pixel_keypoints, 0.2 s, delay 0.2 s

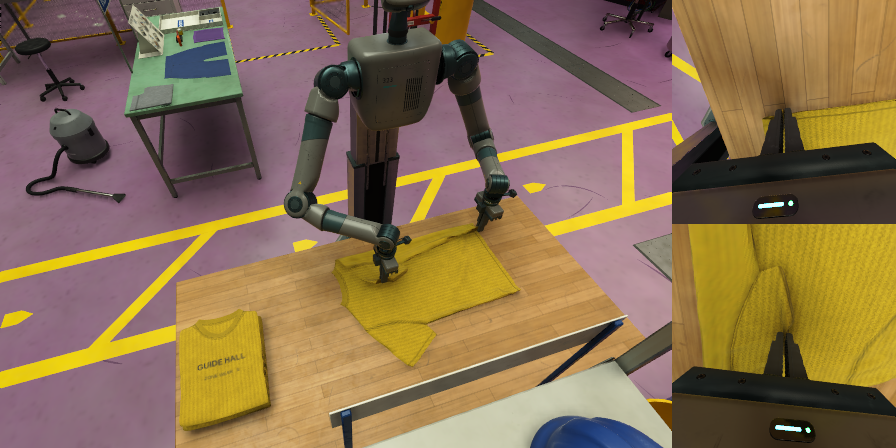R 187 214 1414, 4 66 75, 28 71 -64, 5. L 628 17 1572, 4 66 75, 29 72 -64, 4. Base. Camera 1248, -4 -66 -75

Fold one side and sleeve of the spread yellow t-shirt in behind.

R549551489545572493548583487 L649476500642505503641503497 B500500500
